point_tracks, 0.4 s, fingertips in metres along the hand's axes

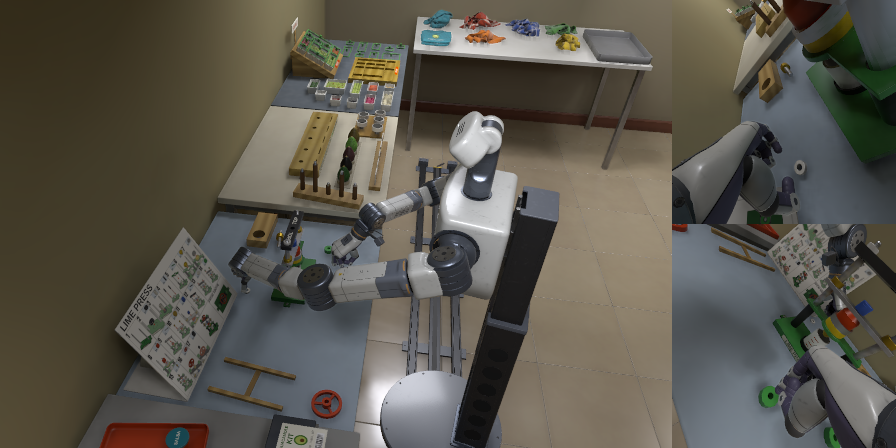R 27 158 1878, -2 79 62, -93 21 -30, 0, tips 21 44 80, 18 48 125, 6 43 74, -10 40 67, -22 39 60. L -308 203 1825, -21 77 60, 3 62 -79, 23, tips 16 -21 106, 17 -73 108, 6 -44 74, -10 -40 66, -21 -39 59. Base. Camera 2088, 2 -79 -62
0: (343.6, 242.0, 1.804)
1: (345.3, 267.5, 1.881)
2: (340.0, 268.9, 1.875)
3 thumb: (0.021, 0.044, 0.080)
4 index: (0.018, 0.048, 0.125)
5 middle: (0.006, 0.043, 0.074)
6 ring: (-0.010, 0.040, 0.067)
7 little: (-0.022, 0.039, 0.060)
10: (248.2, 256.6, 1.754)
11: (243.6, 287.1, 1.809)
12: (244.9, 278.2, 1.842)
13 thumb: (0.016, -0.021, 0.106)
14 index: (0.017, -0.073, 0.108)
15 middle: (0.006, -0.044, 0.074)
16 ring: (-0.010, -0.040, 0.066)
17 little: (-0.021, -0.039, 0.059)
base: (0.000, 0.000, 0.000)

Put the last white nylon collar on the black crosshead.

0: (343.6, 242.0, 1.804)
1: (345.3, 267.5, 1.882)
2: (340.0, 268.9, 1.876)
3 thumb: (0.022, 0.044, 0.080)
4 index: (0.017, 0.048, 0.125)
5 middle: (0.007, 0.043, 0.075)
6 ring: (-0.010, 0.040, 0.066)
10: (248.9, 263.6, 1.774)
11: (244.3, 293.5, 1.829)
12: (245.6, 284.6, 1.863)
13 thumb: (0.017, -0.021, 0.106)
14 index: (0.016, -0.074, 0.108)
15 middle: (0.006, -0.044, 0.073)
